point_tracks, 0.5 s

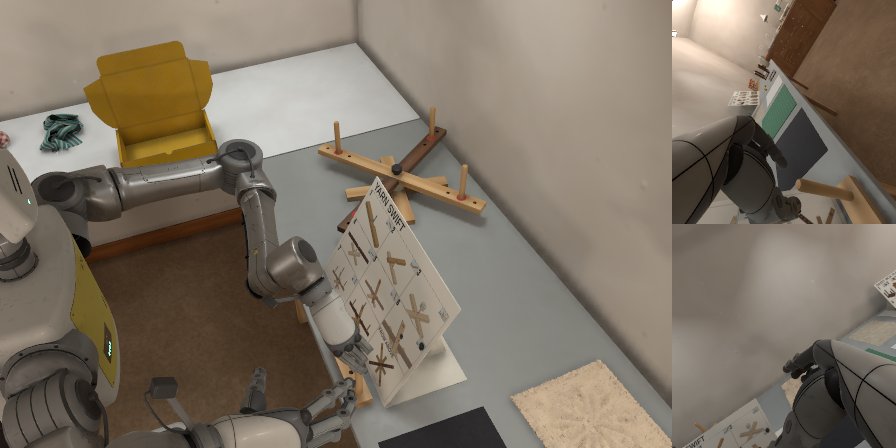R -44 206 762, 28 -30 91, 96 15 -24, 104, tips 9 -10 133, 25 112 135, 7 113 135, -11 113 131. L 41 262 1140, 47 61 64, -35 -54 77, 24, tips 14 -22 134, 17 -79 136, 7 -47 80, -11 -43 71. Base. Camera 1125, -6 -72 -69
0: (265.5, 438.7, 0.653)
1: (257.3, 370.0, 0.777)
2: (346.6, 390.7, 0.747)
3: (0.009, -0.010, 0.133)
4: (0.025, 0.112, 0.135)
5: (0.007, 0.113, 0.135)
6: (-0.011, 0.113, 0.131)
10: (326.4, 326.2, 1.064)
11: (351.7, 348.6, 1.157)
12: (360.1, 364.7, 1.124)
13: (0.014, -0.022, 0.134)
14: (0.017, -0.079, 0.136)
15: (0.007, -0.047, 0.080)
16: (-0.011, -0.043, 0.071)
base: (0.000, 0.000, 0.000)

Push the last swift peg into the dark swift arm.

0: (265.5, 438.6, 0.653)
1: (257.3, 370.0, 0.777)
2: (346.5, 390.6, 0.747)
10: (326.5, 326.8, 1.068)
11: (351.8, 349.4, 1.161)
12: (359.9, 364.8, 1.129)
13: (0.015, -0.024, 0.134)
14: (0.016, -0.077, 0.136)
16: (-0.011, -0.044, 0.071)
